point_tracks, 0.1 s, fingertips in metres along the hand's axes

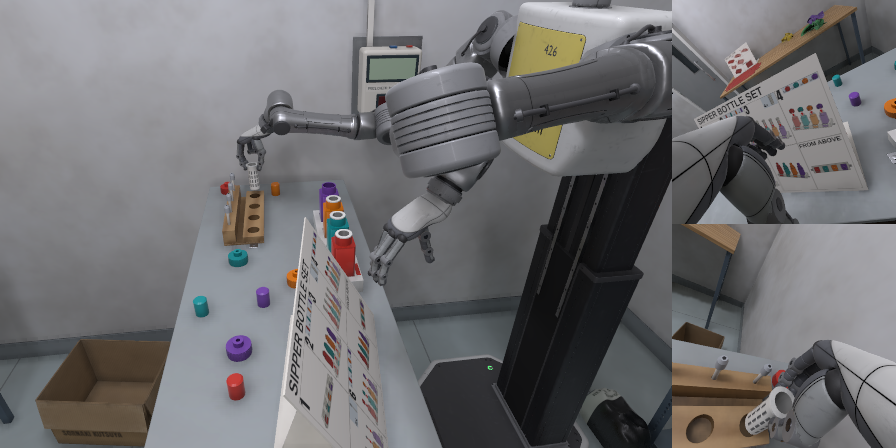R -275 -191 1415, -1 86 51, -92 -20 32, 26, tips 15 28 134, 26 71 135, 7 69 135, -11 44 67. L 128 76 830, 0 86 51, 89 -23 40, 104, tips 9 10 133, 25 -112 135, 6 -113 135, -11 -113 131. Base. Camera 696, 1 -86 -51
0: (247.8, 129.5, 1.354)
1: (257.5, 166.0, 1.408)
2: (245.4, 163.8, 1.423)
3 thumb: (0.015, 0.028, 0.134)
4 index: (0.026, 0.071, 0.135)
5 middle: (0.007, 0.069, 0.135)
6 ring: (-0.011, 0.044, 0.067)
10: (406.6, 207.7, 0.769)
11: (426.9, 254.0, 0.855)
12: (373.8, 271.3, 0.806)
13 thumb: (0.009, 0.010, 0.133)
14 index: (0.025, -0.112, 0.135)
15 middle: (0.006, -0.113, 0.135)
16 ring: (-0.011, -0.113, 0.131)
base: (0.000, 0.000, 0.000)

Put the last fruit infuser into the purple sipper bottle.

0: (247.5, 128.5, 1.352)
1: (255.3, 164.7, 1.408)
2: (247.1, 163.2, 1.418)
3 thumb: (0.016, 0.039, 0.131)
4 index: (0.024, 0.065, 0.133)
5 middle: (0.007, 0.062, 0.133)
6 ring: (-0.011, 0.044, 0.064)
10: (406.3, 207.9, 0.769)
11: (426.7, 254.1, 0.855)
12: (373.6, 271.4, 0.806)
